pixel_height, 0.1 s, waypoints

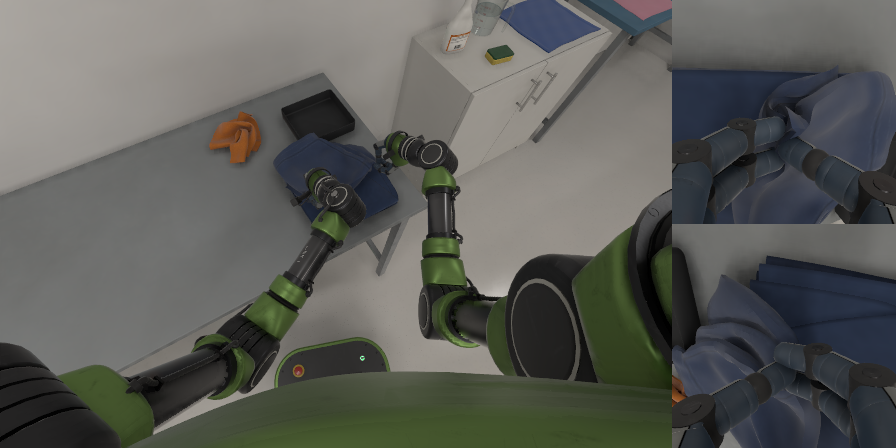R 128 757 580, -32 89 33, 52 46 -73, 0, tips 0 -1 140, 12 2 143, -12 6 145. L -64 757 472, -22 90 39, -47 -44 76, 0, tips 0 5 141, 12 -8 144, -12 -6 144. Base. Camera 883, 0 90 44, 100 0 0

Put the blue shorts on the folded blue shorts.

R383171109499500500500t500515491i500488494m500483491 L318203109499500500500t500484491i500516492m500514493 B500500500
